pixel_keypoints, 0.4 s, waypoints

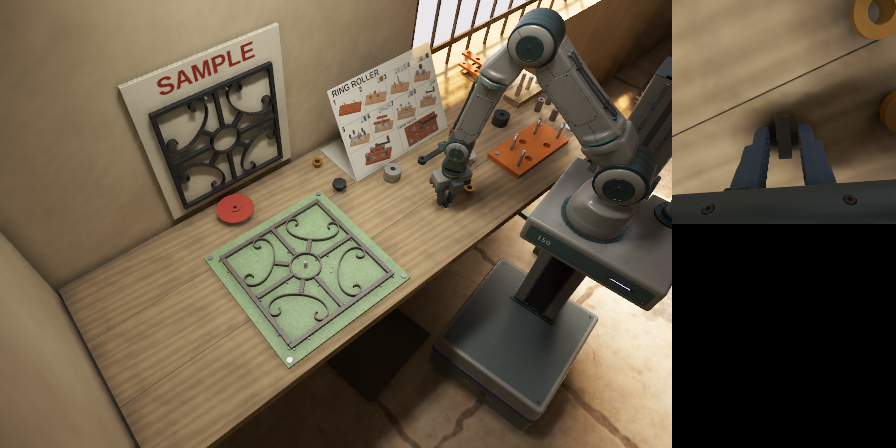R 334 -74 1476, 0 62 79, 95 -25 20, 24. Base. Camera 1134, 0 -61 -79

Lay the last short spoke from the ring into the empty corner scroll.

R615421500605464502610461498 B500500500
